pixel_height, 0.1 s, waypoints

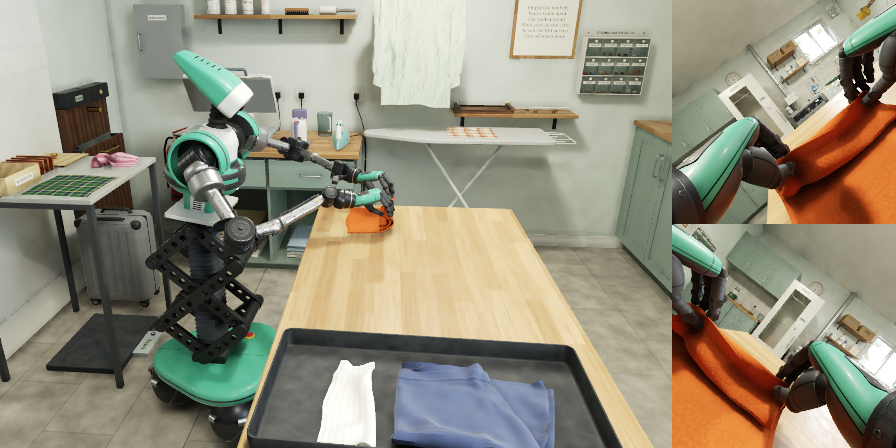R 177 668 1808, 66 74 11, 73 -67 14, 4, tips 16 36 124, 21 56 127, 3 55 127, -13 47 122, -28 49 109. L 193 667 1974, 62 74 -27, -67 68 31, 4, tips 17 -35 124, 20 -53 126, 3 -54 127, -13 -48 122, -28 -49 109. Base. Camera 879, 0 37 93, 100 0 0

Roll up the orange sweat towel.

R386211213501501498496t502518494i499487495m501492496r500500500l500500500 L387195214499499498496t500481493i499513495m501509496r500500500l500499500 B500500500
